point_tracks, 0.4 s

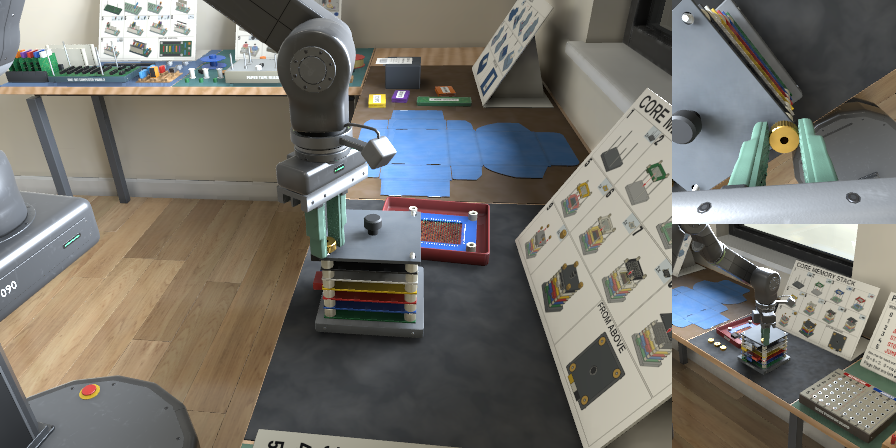R -11 22 677, 4 86 50, -64 41 -65, 23. Base. Camera 1241, -4 -86 -50
0: (321.5, 151.8, 0.617)
1: (337.5, 233.2, 0.691)
2: (315.1, 247.9, 0.663)
base: (0.000, 0.000, 0.000)

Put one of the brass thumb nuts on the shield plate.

0: (320.9, 153.5, 0.617)
1: (333.7, 242.0, 0.676)
2: (317.9, 241.7, 0.678)
